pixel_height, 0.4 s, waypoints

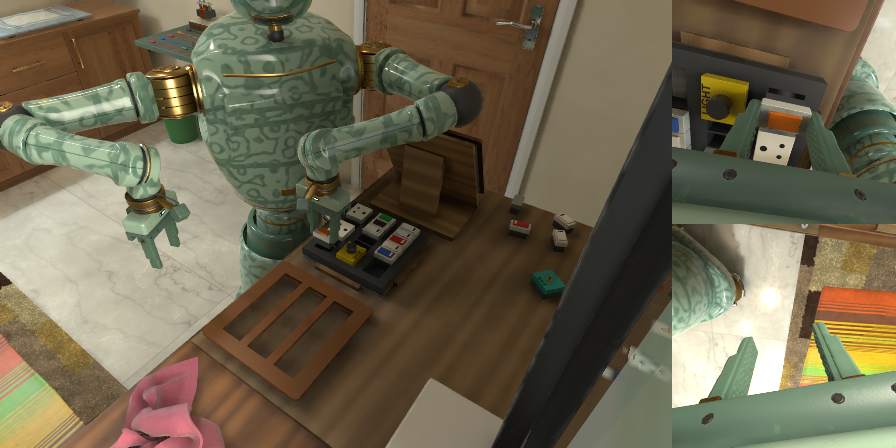R -356 629 674, 0 100 0, -27 0 -96, 57. L -31 650 758, 0 100 0, -80 0 59, 45. Base. Camera 740, -1 64 77, 100 1 0

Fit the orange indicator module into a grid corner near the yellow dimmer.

R164251111499500500500 L323232085500500500490 B500500499
